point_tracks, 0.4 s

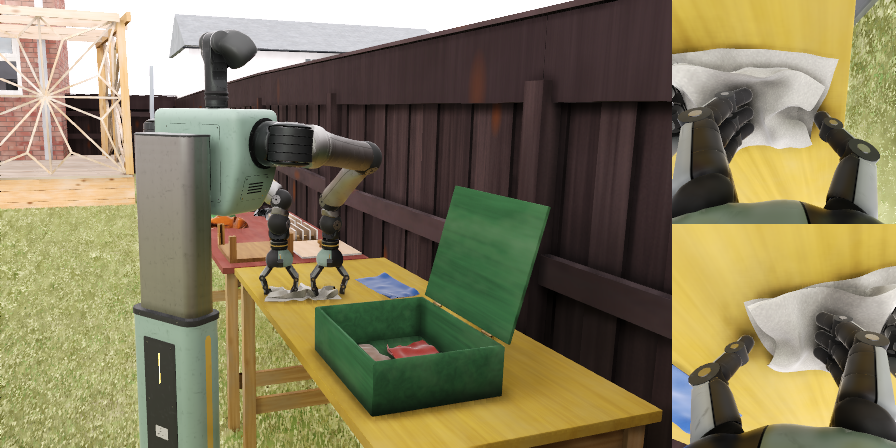R -24 227 2180, -3 98 18, -100 -2 -7, 72, tips 0 -45 145, 23 44 147, 0 44 147, -23 44 146. L -194 228 2168, -1 98 18, -100 1 -6, 71, tips 0 45 145, 23 -44 147, 0 -44 147, -23 -44 147. Base. Camera 634, 1 -98 -18
0: (329.0, 254.9, 2.159)
1: (341.2, 288.7, 2.184)
2: (314.8, 288.5, 2.177)
3: (0.000, -0.045, 0.145)
4: (0.023, 0.044, 0.147)
5: (0.000, 0.044, 0.147)
6: (-0.023, 0.044, 0.146)
10: (278.3, 255.1, 2.146)
11: (265.4, 289.2, 2.165)
12: (291.9, 288.9, 2.171)
13: (0.000, 0.045, 0.145)
14: (0.023, -0.044, 0.147)
15: (0.000, -0.044, 0.147)
16: (-0.023, -0.044, 0.147)
base: (0.000, 0.000, 0.000)

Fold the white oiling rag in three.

0: (331.2, 255.7, 2.159)
1: (343.3, 289.6, 2.184)
2: (316.6, 289.1, 2.178)
6: (-0.023, 0.043, 0.147)
10: (276.5, 256.1, 2.146)
11: (263.5, 290.3, 2.165)
12: (290.3, 289.9, 2.170)
14: (0.023, -0.044, 0.146)
15: (0.000, -0.043, 0.146)
